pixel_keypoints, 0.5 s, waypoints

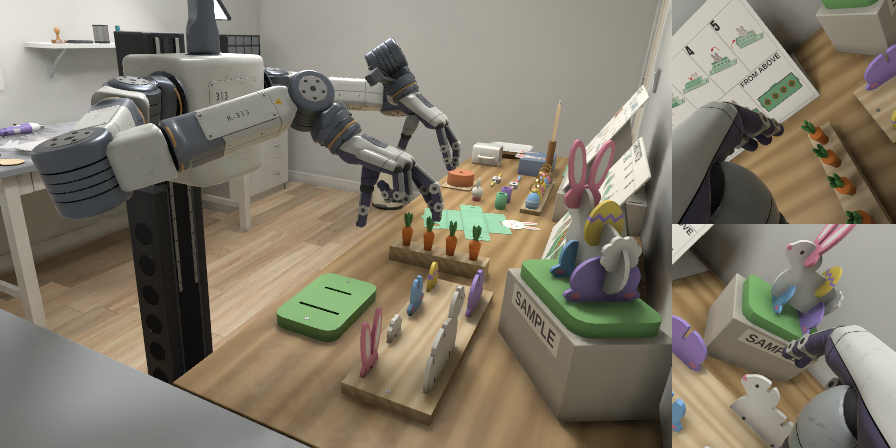R 96 -13 772, 19 96 23, 94 -11 -31, 96, tips 15 -12 123, 24 105 124, 6 106 125, -10 40 66, -22 39 60. L 184 -133 1045, -3 94 35, -88 -19 44, 96, tips 15 12 123, 21 -106 124, 4 -106 125, -13 -107 122, -28 -104 102. Camera 471, 3 -93 -36

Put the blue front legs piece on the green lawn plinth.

R553388518516488543582508527t500500500i500500500m499500500r500500500l500500501 L591317500
